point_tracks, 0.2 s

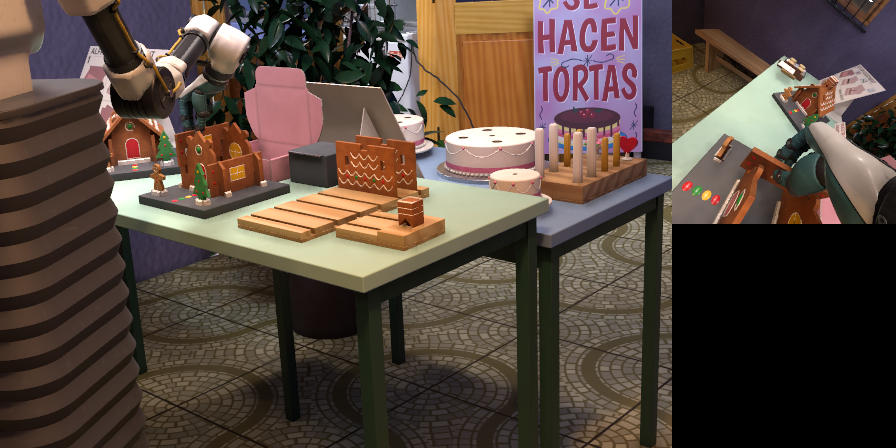R -309 -198 2128, -3 97 24, -70 -19 68, 2, tips 15 36 125, 24 53 126, 5 54 125, -10 40 61, -21 38 55. Base. Camera 536, -7 -96 -29
0: (193.4, 77.5, 2.100)
1: (196.9, 133.3, 2.121)
2: (190.8, 132.0, 2.136)
3: (0.015, 0.036, 0.125)
4: (0.024, 0.053, 0.126)
5: (0.005, 0.054, 0.125)
6: (-0.010, 0.040, 0.061)
7: (-0.021, 0.038, 0.055)
base: (0.000, 0.000, 0.000)

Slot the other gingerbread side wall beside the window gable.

0: (193.4, 77.3, 2.100)
1: (196.7, 133.0, 2.122)
2: (191.2, 131.9, 2.136)
3: (0.018, 0.063, 0.114)
4: (0.021, 0.041, 0.121)
5: (0.005, 0.043, 0.119)
7: (-0.019, 0.038, 0.055)
